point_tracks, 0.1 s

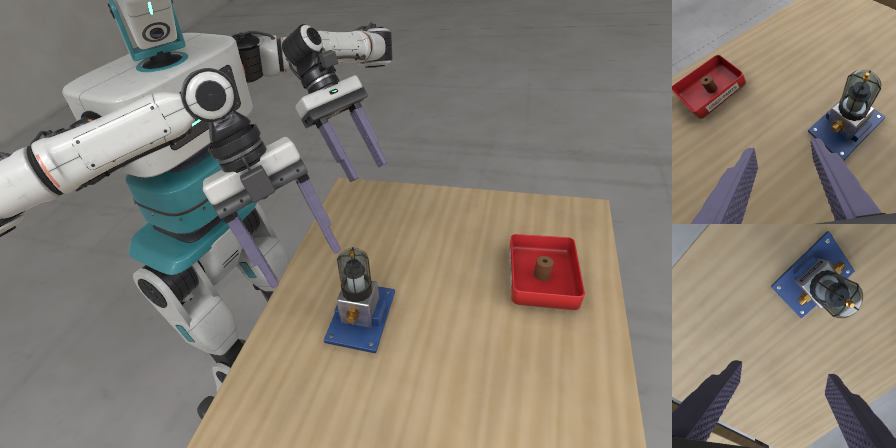R -49 52 679, 42 82 40, 88 -48 7, 90. L 58 -109 903, 47 88 5, -80 45 -39, 58. Base. Camera 713, -13 -77 -63
0: (261.5, 189.2, 0.631)
1: (267.5, 277.8, 0.675)
2: (334.5, 240.9, 0.683)
10: (335.9, 110.5, 0.897)
11: (349.2, 174.5, 0.888)
12: (380.8, 158.0, 0.918)
base: (0.000, 0.000, 0.000)

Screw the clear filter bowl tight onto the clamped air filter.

0: (235.8, 205.2, 0.614)
1: (249.1, 299.4, 0.644)
2: (314.7, 254.0, 0.666)
10: (336.0, 110.5, 0.897)
11: (349.3, 174.6, 0.888)
12: (380.9, 158.0, 0.918)
